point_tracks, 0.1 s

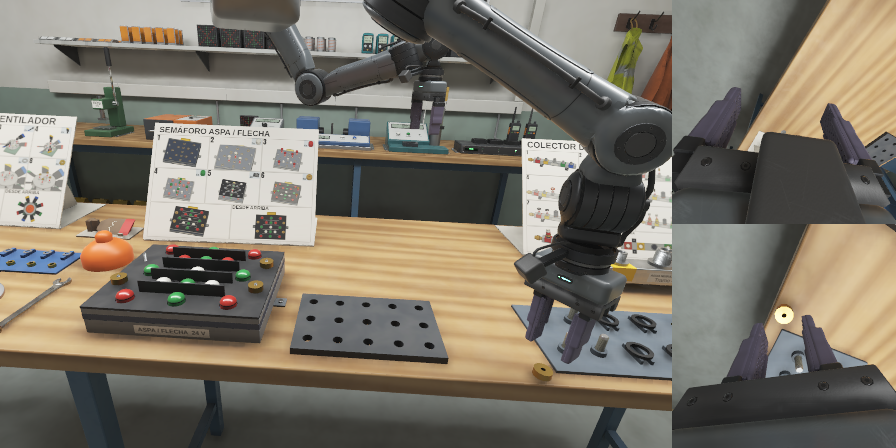R 304 164 511, -4 92 38, -54 -34 77, 41. L 249 -273 1030, -4 92 38, 30 37 -88, 94. Base. Camera 399, 4 -92 -38
0: (576.8, 264.4, 0.465)
1: (574.3, 353.1, 0.487)
2: (531.2, 327.7, 0.534)
10: (429.0, 81.0, 0.984)
11: (434.1, 129.5, 0.980)
12: (413.2, 123.8, 1.080)
base: (0.000, 0.000, 0.000)

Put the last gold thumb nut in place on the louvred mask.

0: (573.3, 275.5, 0.472)
1: (571.0, 362.4, 0.494)
2: (528.8, 336.4, 0.541)
